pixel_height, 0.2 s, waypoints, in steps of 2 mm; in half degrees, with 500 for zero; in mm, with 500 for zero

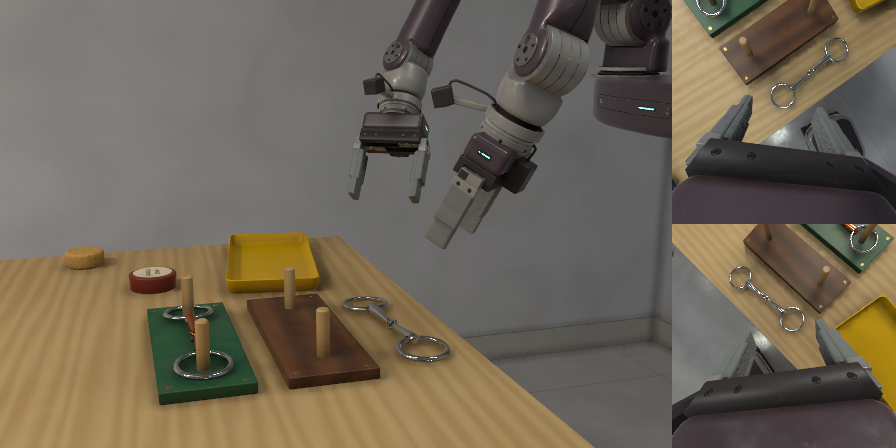R 71 214 1179, -19 84 -51, -93 0 36, 84. L 141 213 934, -42 88 22, 49 2 87, 84. Camera 1163, 0 22 98, 100 1 0

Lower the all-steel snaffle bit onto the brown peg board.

R370199471504503499500 L440231471499500495500
